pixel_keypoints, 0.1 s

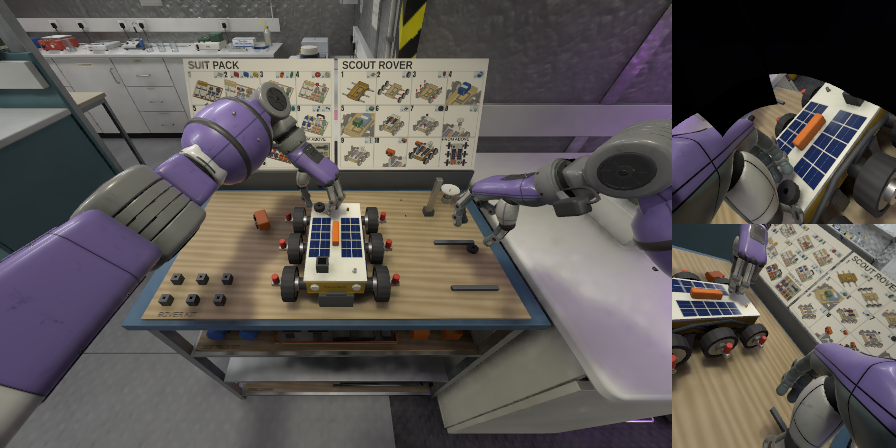R 263 9 460, 0 71 70, -48 -62 62, 45, tips 15 17 124, 24 77 125, 6 77 125, -10 40 66. L -38 -44 559, 0 70 71, -94 -25 25, 35, tips 16 -21 125, 24 -72 125, 7 -71 126, -10 -40 62. Base. Head 0 45. Camera 1323, 0 -71 -70

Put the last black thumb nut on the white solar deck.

R668431541653521543624495524t500508499i500497500m500494499r500500500 L480401501473467499493474502t499499500i499500500m500499500r500500504 B500500500
